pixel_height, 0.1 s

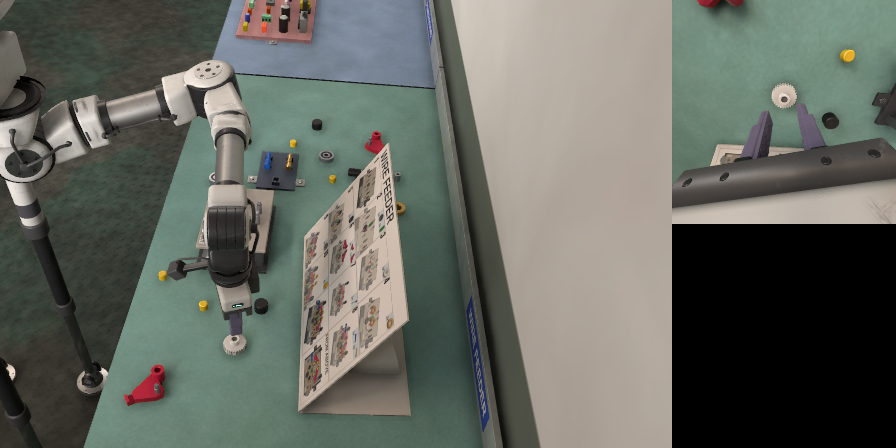R -119 935 722, 0 100 0, -31 0 95, 32. Base. Camera 1016, 5 69 72, 100 -7 0

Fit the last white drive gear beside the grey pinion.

R233320075500500500500 B500500500
